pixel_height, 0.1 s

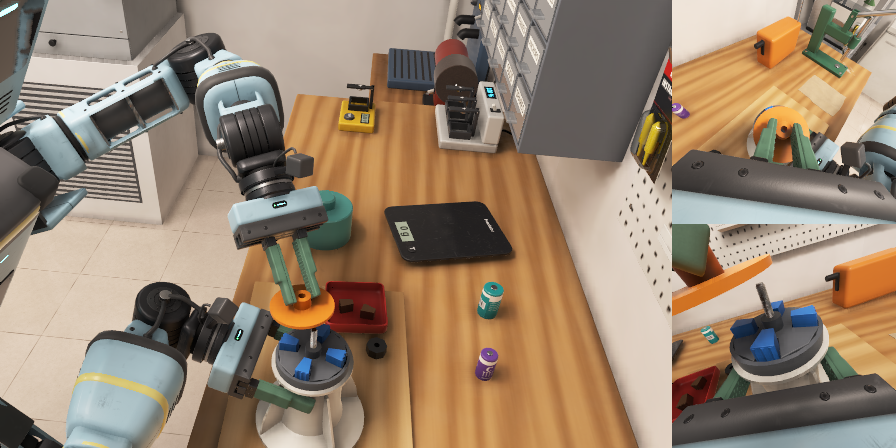R 3 628 490, 95 26 -19, -20 1 -98, 79. L -16 512 524, 34 62 -70, -90 0 -44, 21. Base. Camera 729, 3 61 79, 100 -5 0

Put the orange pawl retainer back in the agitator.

R311374101500500500491 L308304213491500495481 B500500500
